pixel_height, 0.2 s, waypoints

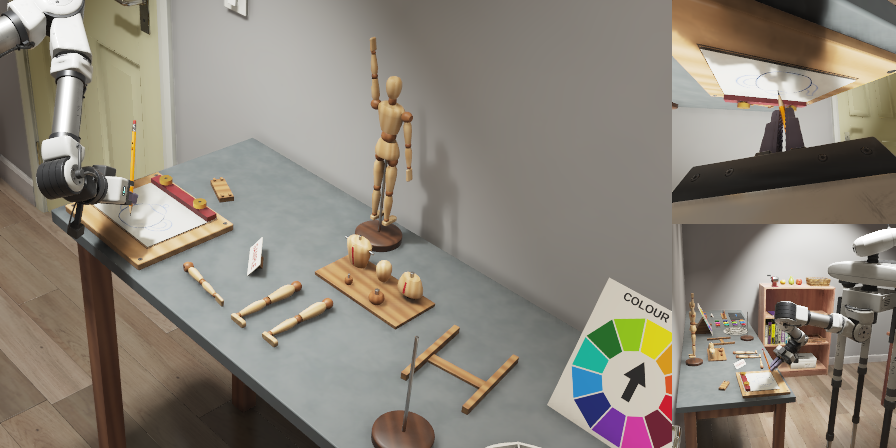R -351 976 1567, 36 59 72, -93 18 32, 6. Base. Camera 1056, 3 54 84, 100 -6 0

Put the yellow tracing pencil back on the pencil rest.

R128197080479474475494
